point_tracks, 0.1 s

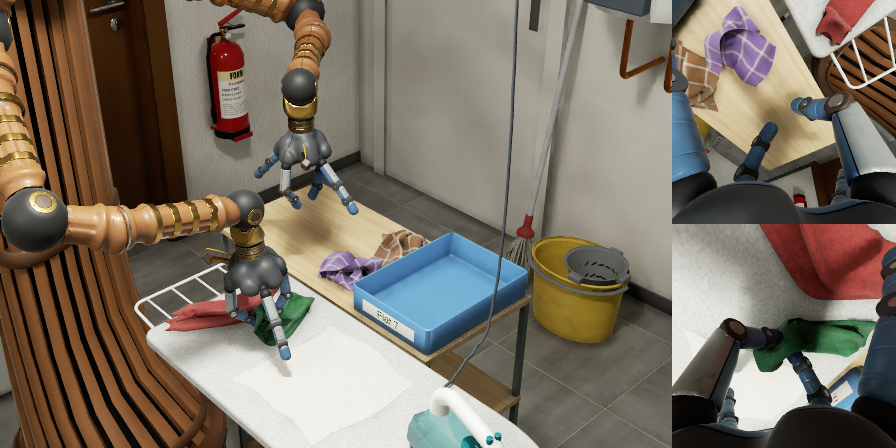R -154 202 1990, 9 82 57, 91 -30 28, 7, tips 0 -15 173, 137 0 164, 0 11 171, -137 0 164. L -74 -62 2209, 2 85 52, -63 42 -66, 34, tips 0 27 179, 146 0 157, 0 -27 179, -146 0 158. Base. Camera 2124, -2 -86 -52
0: (254.5, 273.8, 1.921)
1: (256.5, 320.2, 1.986)
2: (268.4, 316.1, 1.993)
3: (0.000, -0.015, 0.173)
4: (0.137, 0.000, 0.164)
5: (0.000, 0.011, 0.171)
6: (-0.137, 0.000, 0.164)
10: (301.6, 151.1, 2.146)
11: (296.2, 201.1, 2.191)
12: (311.0, 192.0, 2.226)
13: (0.000, 0.027, 0.179)
14: (0.146, 0.000, 0.157)
15: (0.000, -0.027, 0.179)
16: (-0.146, 0.000, 0.158)
base: (0.000, 0.000, 0.000)

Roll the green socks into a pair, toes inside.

0: (251.0, 272.9, 1.917)
1: (252.6, 319.6, 1.982)
2: (266.6, 314.6, 1.990)
3: (0.000, -0.018, 0.175)
4: (0.129, 0.000, 0.169)
5: (0.000, 0.015, 0.174)
6: (-0.129, 0.000, 0.169)
10: (301.5, 151.1, 2.146)
11: (296.1, 201.2, 2.191)
12: (311.0, 192.0, 2.226)
16: (-0.146, 0.000, 0.157)
